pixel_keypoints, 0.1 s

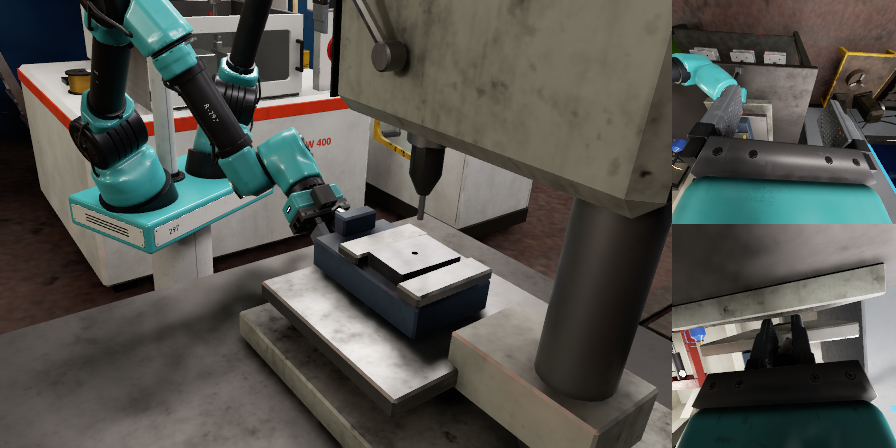R 0 37 967, 45 83 -33, 81 -23 54, 19. L 18 -379 1114, -5 90 43, 88 -17 44, 94. Camera 520, 5 -90 -43

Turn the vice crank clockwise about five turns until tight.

R472439502498528506508523496 L512119500
